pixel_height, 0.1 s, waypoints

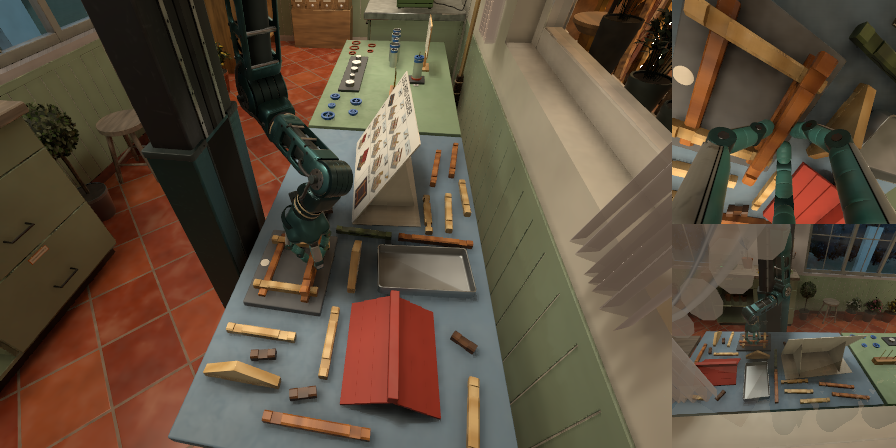R -64 603 484, 11 99 -1, 98 -11 -17, 20, tips 0 -22 153, 14 8 152, -14 8 152. Base. Camera 666, -2 71 70, 100 3 0

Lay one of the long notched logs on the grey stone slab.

R315259055498501500485t500507497i499496499m501496498 B500500500
